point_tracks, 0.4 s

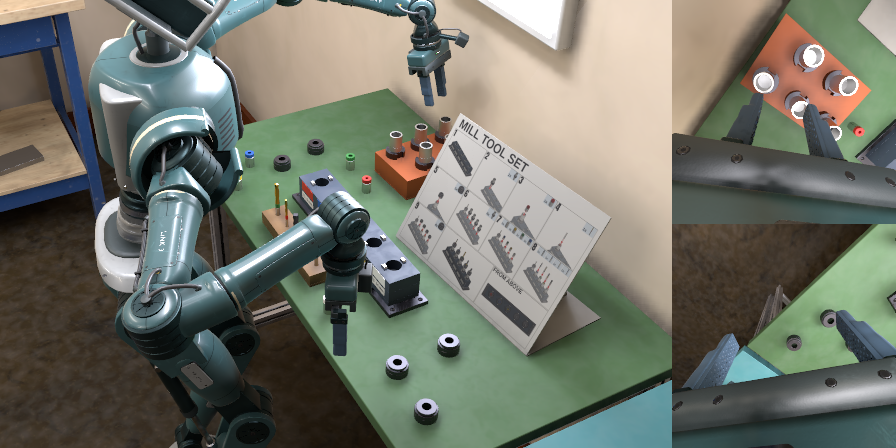R 11 156 1406, 0 79 61, 8 -61 79, 110. L 231 -297 2038, 20 85 48, -59 50 -64, 46. Base. Camera 2014, 0 -79 -61
0: (342.2, 263.1, 1.333)
1: (338.7, 349.6, 1.355)
2: (344.5, 293.2, 1.458)
10: (426.6, 45.7, 1.980)
11: (427.0, 100.7, 2.017)
12: (441.7, 89.2, 2.059)
base: (0.000, 0.000, 0.000)

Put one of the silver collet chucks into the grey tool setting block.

0: (342.1, 263.2, 1.334)
1: (338.6, 349.7, 1.355)
2: (344.4, 293.3, 1.458)
10: (432.9, 58.4, 2.011)
11: (439.1, 111.6, 2.048)
12: (447.2, 98.3, 2.096)
